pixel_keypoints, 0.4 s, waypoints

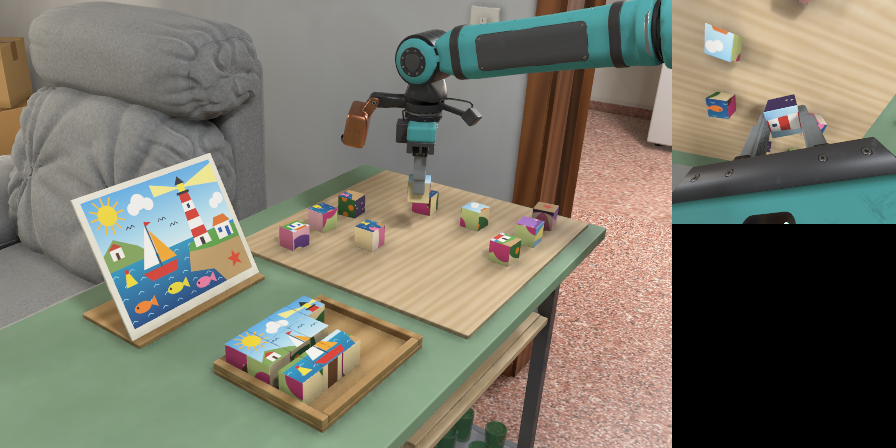R 150 -75 1261, -1 90 43, -16 42 -89, 39. Camera 577, 1 -91 -42

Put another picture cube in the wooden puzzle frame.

R553384374543481378556500379
